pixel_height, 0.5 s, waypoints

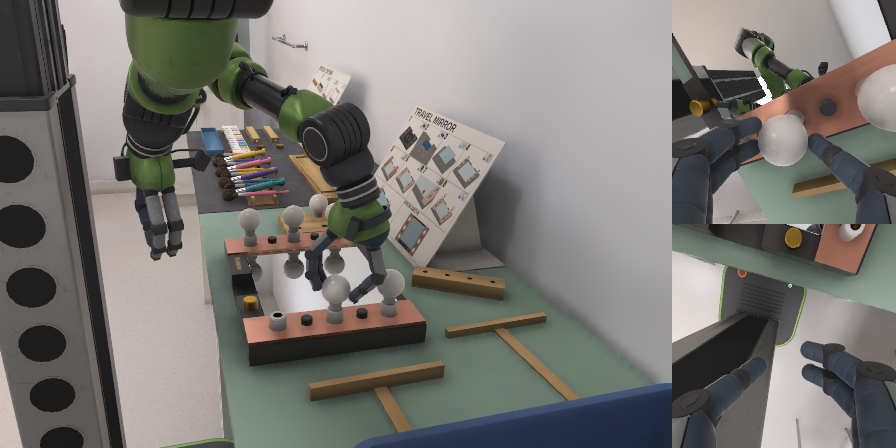R -250 332 746, 0 100 0, 58 0 -81, 31, tips 0 -24 145, 12 23 146, -12 23 146. L 14 405 762, -24 97 9, 92 26 -30, 41, tips 0 30 145, 12 -28 147, -12 -28 147. Base. Camera 505, 1 37 93, 100 -3 0

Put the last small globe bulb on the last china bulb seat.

R157241173500500500499t500500501i500501500m500500500 L337284101500500500511t500505500i500495500m500493500 B500500500
